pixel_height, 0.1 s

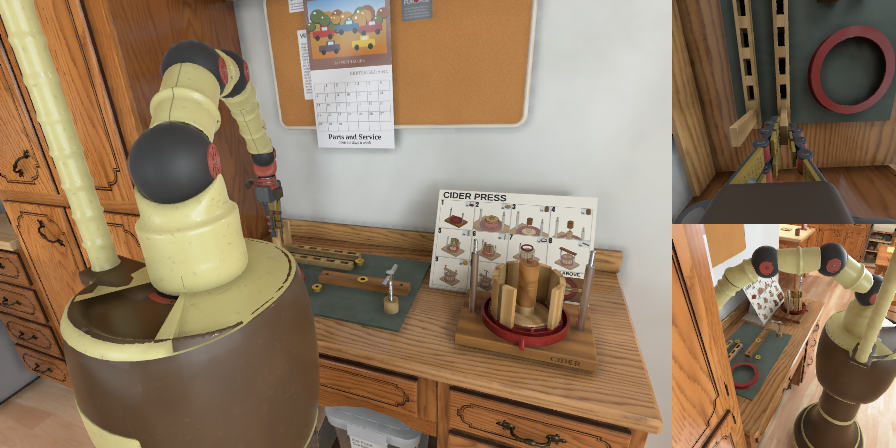R -271 580 1343, -1 100 -1, -41 -1 -91, 11. Base. Camera 699, -4 39 92, 100 9 0

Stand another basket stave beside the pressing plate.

R274228124500500500496 B500500500
